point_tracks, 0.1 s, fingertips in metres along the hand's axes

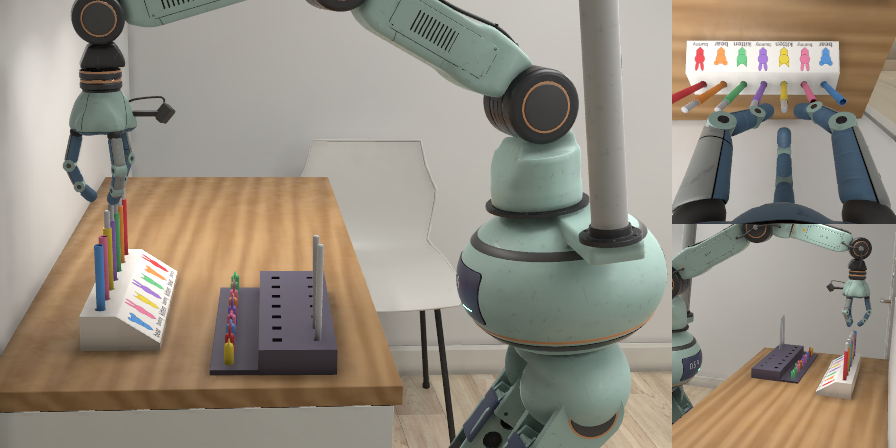R -335 -47 1547, 0 97 25, -43 23 -87, 28, tips 0 -22 147, 19 11 147, -19 11 146. Base. Camera 558, 2 -97 -26
0: (101.4, 109.1, 1.517)
1: (115.8, 187.4, 1.568)
2: (95.6, 193.9, 1.526)
3 thumb: (0.000, -0.022, 0.147)
4 index: (0.019, 0.011, 0.147)
5 middle: (-0.019, 0.011, 0.146)
base: (0.000, 0.000, 0.000)

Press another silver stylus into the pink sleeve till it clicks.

0: (101.4, 108.4, 1.516)
1: (116.2, 186.6, 1.568)
2: (95.1, 193.4, 1.525)
3 thumb: (0.000, -0.023, 0.147)
4 index: (0.020, 0.011, 0.147)
5 middle: (-0.020, 0.011, 0.147)
